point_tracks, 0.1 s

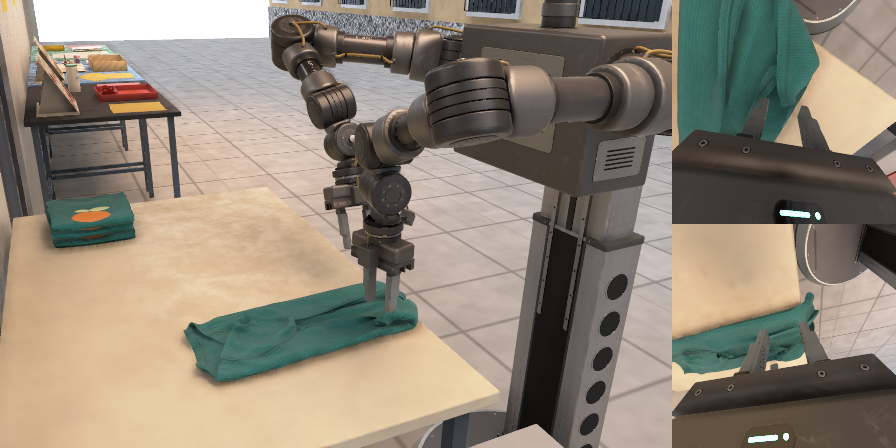R 48 36 1253, 14 99 3, 91 -14 39, 42. L 80 135 1080, -1 93 36, 65 28 -70, 42. Base. Camera 583, 1 -93 -36
0: (349.8, 183.2, 1.250)
1: (344.5, 242.5, 1.241)
2: (371.0, 238.0, 1.265)
10: (382.2, 236.6, 1.036)
11: (392.1, 304.6, 1.058)
12: (367.9, 291.9, 1.102)
base: (0.000, 0.000, 0.000)

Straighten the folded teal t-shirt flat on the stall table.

0: (349.8, 183.2, 1.250)
1: (344.4, 242.4, 1.241)
2: (371.0, 238.0, 1.265)
10: (382.6, 239.0, 1.037)
11: (392.5, 307.0, 1.059)
12: (368.3, 294.2, 1.102)
